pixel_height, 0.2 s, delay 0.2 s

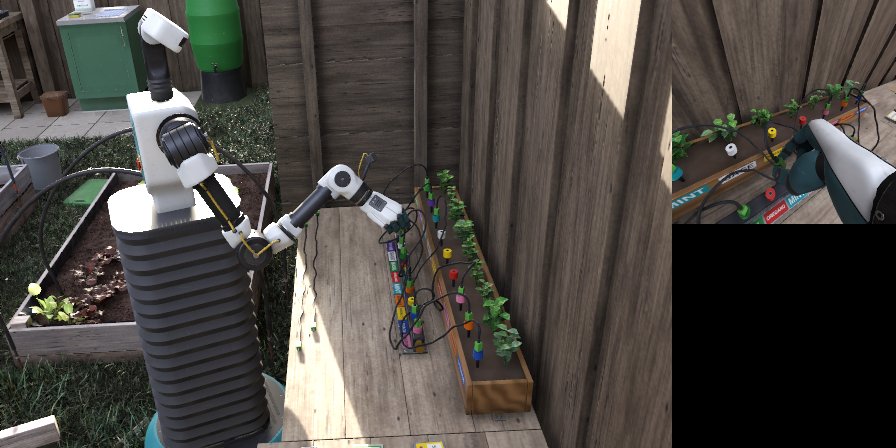R 133 881 1637, 43 84 34, 67 -4 -74, 2, tips 16 35 124, 17 58 125, 7 45 62, -10 43 56, -22 42 51. Base. Camera 1066, -3 47 88, 100 6 0

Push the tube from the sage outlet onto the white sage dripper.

R423211193518510486498t501511496i501491497m500500500r500500501l500500500 B500500500
